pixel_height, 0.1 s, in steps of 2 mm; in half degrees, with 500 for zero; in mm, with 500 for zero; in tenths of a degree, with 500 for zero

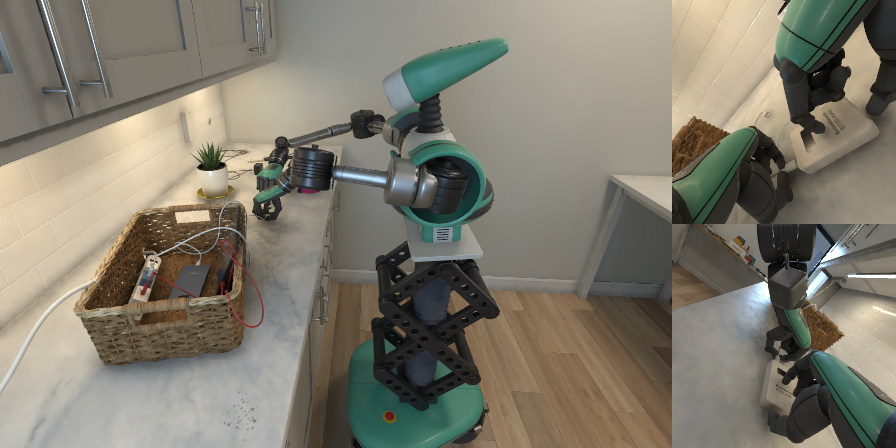R -223 555 1219, -8 95 -31, -21 -32 -92, 27, tips 15 19 124, 14 77 125, 7 44 74, -10 40 66, -21 39 60. L -231 578 1105, -9 98 -18, 100 9 1, 0, tips 16 -38 106, 19 -51 108, 6 -45 63, -10 -43 56, -22 -42 51. Base. Camera 1494, 0 47 88, 100 -1 0

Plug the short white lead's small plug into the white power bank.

R272203464502500499499t500500500i501500500m500499500r500500500l500500500 L264222457500500500501t503489494i503512492m500501501r500500500l500500500
